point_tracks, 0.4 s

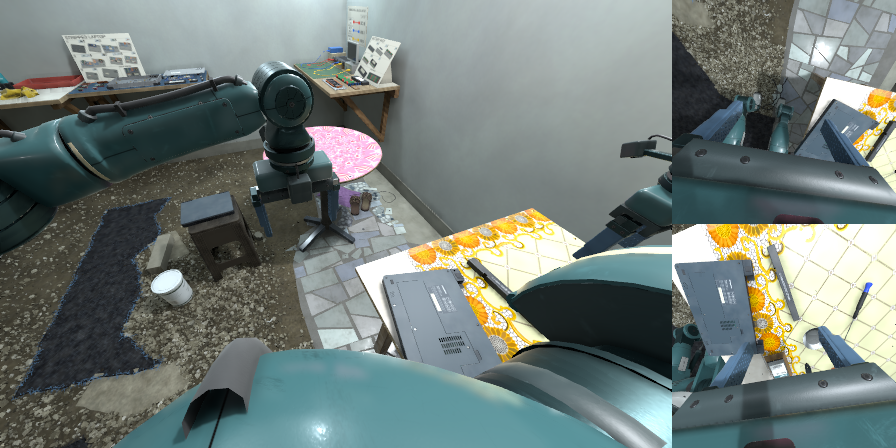R 451 40 379, 0 67 74, 96 -22 20, 91. L -64 -6 419, 0 71 71, 94 -24 24, 110. Base. Head -20 45. Camera 570, 0 -71 -71
0: (689.7, 190.7, 0.290)
1: (581.7, 255.0, 0.368)
2: (629.7, 239.1, 0.390)
10: (291.4, 161.1, 0.334)
11: (333.4, 211.6, 0.435)
12: (264.4, 228.6, 0.403)
base: (0.000, 0.000, 0.000)
head: (-0.351, 0.784)

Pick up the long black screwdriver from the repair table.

0: (724.8, 235.8, 0.318)
1: (616.8, 272.1, 0.415)
2: (647.4, 267.2, 0.420)
10: (291.5, 161.2, 0.335)
11: (333.5, 211.7, 0.435)
12: (264.5, 228.6, 0.403)
